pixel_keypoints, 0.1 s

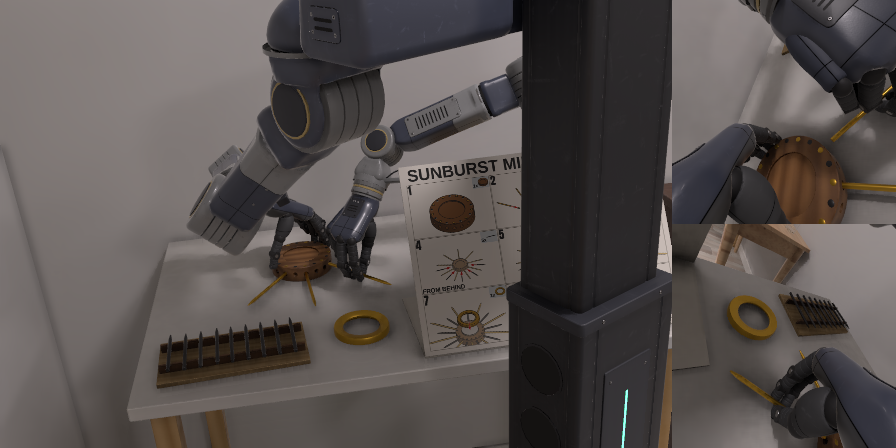R 44 88 1405, 8 91 40, -63 36 -69, 1, tips 15 39 125, 23 56 126, 6 55 126, -10 43 56, -22 42 51. L -70 57 1497, 9 91 40, -76 32 -56, 96, tips 15 18 120, 21 -111 122, 4 -109 124, -12 -104 122, -28 -102 104. Base. Camera 1479, -9 -91 -40

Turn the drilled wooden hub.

R517482503525569501520574504t501515495i499493498m500494497r500500500l501499501 L457460500440558500486529500t498491502i499512504m501507501r501504501l500500500 B500500500
